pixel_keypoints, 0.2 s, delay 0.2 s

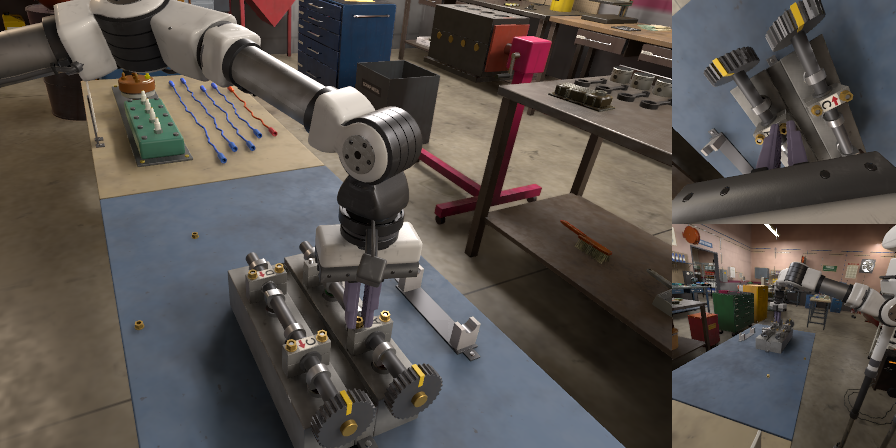R 28 113 586, -7 85 52, -98 4 -18, 10. Base. Camera 530, 6 -85 -52

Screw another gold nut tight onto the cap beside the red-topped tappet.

R532513500530637494513633506 B500500500
